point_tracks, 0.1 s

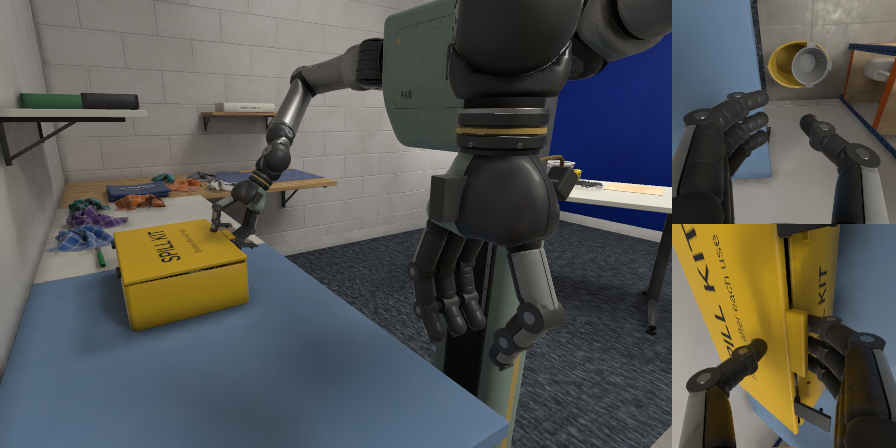R -285 20 969, -55 83 -11, 65 51 56, 33, tips 0 -26 145, 23 24 147, 0 24 147, -23 24 147. L 117 88 313, 0 96 27, 43 25 -87, 31, tips 0 25 145, 23 -23 147, 0 -23 147, -23 -23 146. Base. Camera 412, 1 -96 -28
0: (250.4, 192.4, 0.983)
1: (214.7, 225.6, 0.955)
2: (231.5, 235.9, 0.984)
3: (0.000, -0.026, 0.145)
4: (0.023, 0.024, 0.147)
5: (0.000, 0.024, 0.147)
6: (-0.023, 0.024, 0.147)
10: (492.7, 185.7, 0.280)
11: (501.7, 346.1, 0.290)
12: (455.1, 315.8, 0.335)
13: (0.000, 0.025, 0.145)
14: (0.023, -0.023, 0.147)
15: (0.000, -0.023, 0.147)
16: (-0.023, -0.023, 0.146)
base: (0.000, 0.000, 0.000)

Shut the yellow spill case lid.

0: (250.8, 193.8, 0.984)
1: (215.0, 226.7, 0.956)
2: (231.6, 237.1, 0.985)
6: (-0.023, 0.023, 0.146)
10: (493.0, 185.7, 0.280)
11: (502.0, 346.2, 0.290)
12: (455.2, 315.7, 0.335)
15: (0.000, -0.024, 0.146)
